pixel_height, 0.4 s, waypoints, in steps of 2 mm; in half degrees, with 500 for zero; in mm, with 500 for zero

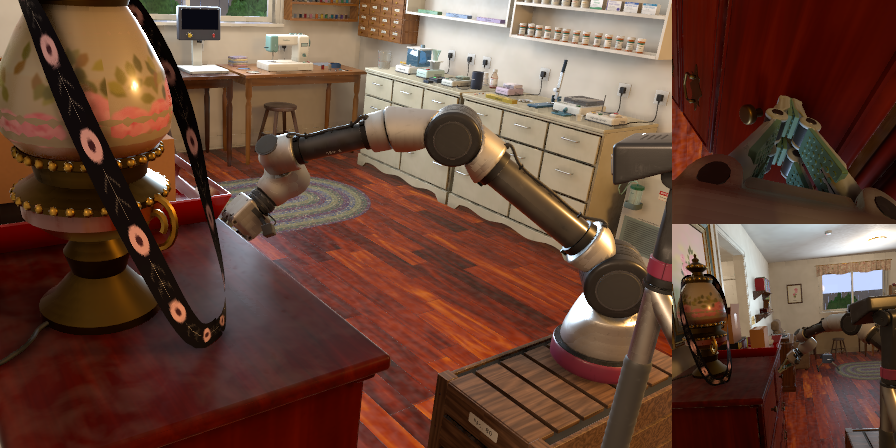R -236 583 1268, -65 64 -41, -53 -76 -36, 0. Camera 1579, 2 36 93, 100 -6 0

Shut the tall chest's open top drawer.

R206254498500501501500
